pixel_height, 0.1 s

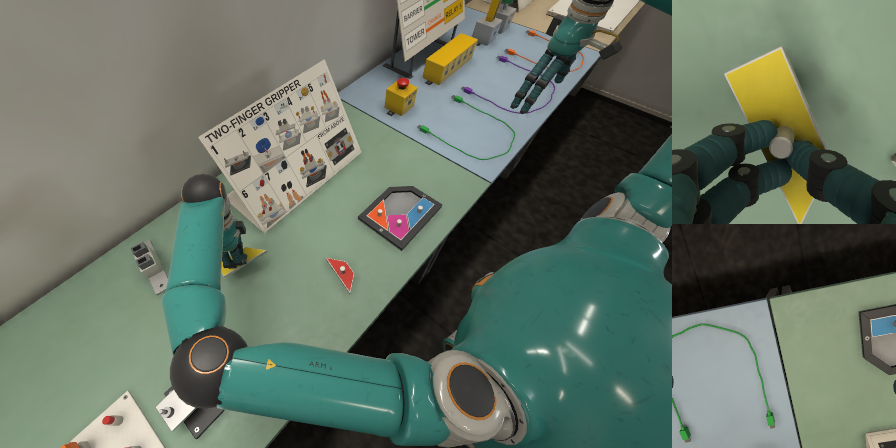R 434 434 619, 0 100 0, -78 0 -63, 126, tips 0 -75 146, 12 74 147, -12 74 147. L -249 682 356, -1 100 -1, -11 1 99, 0, tips 0 10 145, 12 -12 147, -12 -3 144. Base. Camera 768, -2 84 54, 100 2 0

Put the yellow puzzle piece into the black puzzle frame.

R541089335500500500500 L239253088500502500499t500494497i500511496m500500500 B500500500
